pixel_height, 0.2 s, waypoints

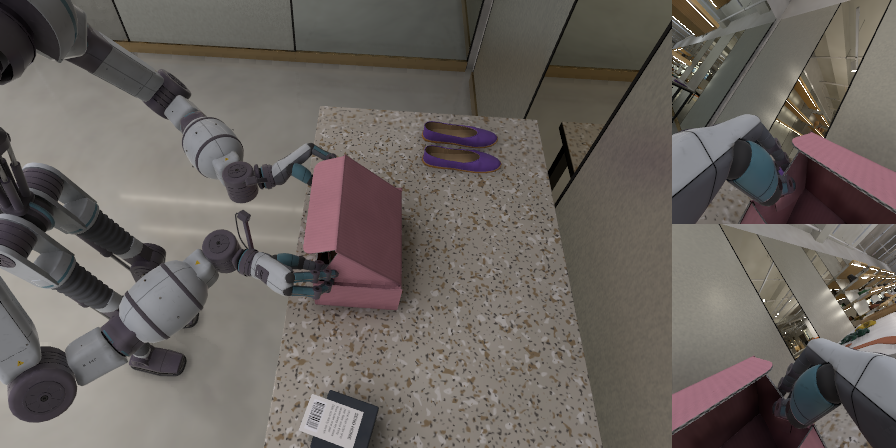R -20 950 507, 95 27 13, 24 -41 -88, 2, tips 24 44 154, 31 68 156, 6 65 152. L 4 947 791, 91 27 -31, -40 41 -82, 0, tips 24 -44 153, 30 -70 156, 6 -59 152. Base. Camera 1107, 0 83 56, 100 0 0

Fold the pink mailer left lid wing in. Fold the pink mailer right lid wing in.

R327273154499499501498t496515495i499485494m500500500 L334173165501501501499t501500500i500499500 B500500500
